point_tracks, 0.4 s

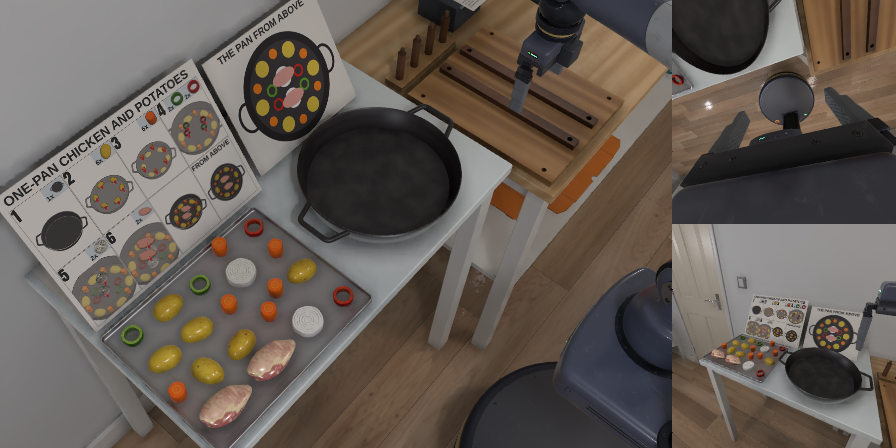R 338 -233 1253, -1 56 83, 67 -61 42, 110. Base. Camera 2072, 1 -56 -83
0: (554.4, 28.6, 1.154)
1: (514.1, 105.1, 1.226)
2: (557.2, 63.8, 1.280)
base: (0.000, 0.000, 0.000)

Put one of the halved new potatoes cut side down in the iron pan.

0: (552.9, 28.9, 1.154)
1: (512.8, 105.3, 1.226)
2: (556.0, 64.0, 1.281)
base: (0.073, 0.082, 0.005)
